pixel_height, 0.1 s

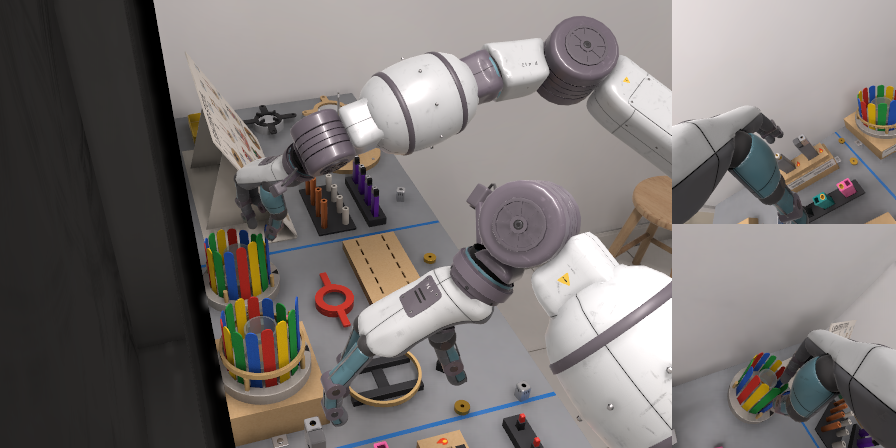R -138 803 1047, -6 100 4, -76 -7 65, 12, tips 21 35 153, 23 80 155, 8 55 93. L 65 645 543, 0 100 0, 96 0 27, 119, tips 22 14 152, 30 -130 154, 6 -130 154. Base. Camera 975, 0 61 79, 100 1 0

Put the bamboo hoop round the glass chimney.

R261231157500500500501t500500500i500500500m500501500 L396386331 B500500500
